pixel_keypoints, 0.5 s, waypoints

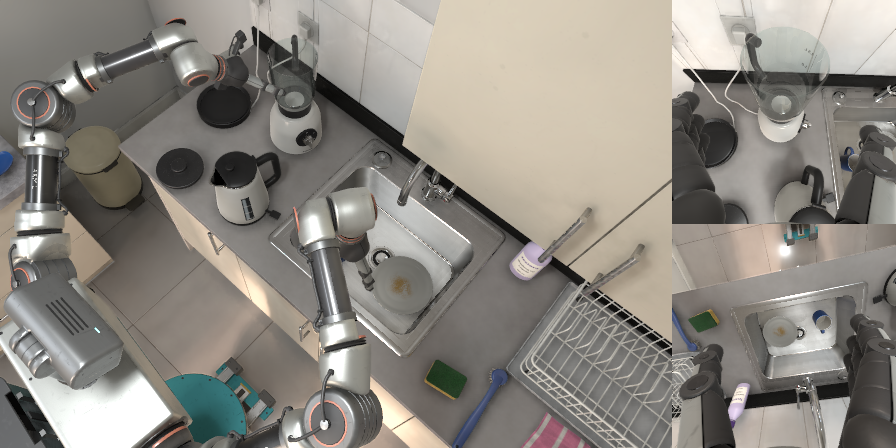R 20 78 1129, -4 43 90, -67 -68 30, 126, tips 0 -75 145, 23 74 147, 0 74 147, -23 74 147. L -200 -392 1355, 51 -18 84, 71 65 -28, 126, tips 0 88 137, 23 -87 139, 0 -87 139, -23 -86 139. Base. Camera 1441, 4 -44 -90

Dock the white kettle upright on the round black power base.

R513518500 L377324512422370511396311517t500496503i500505503m500504503r500505503 B500500500
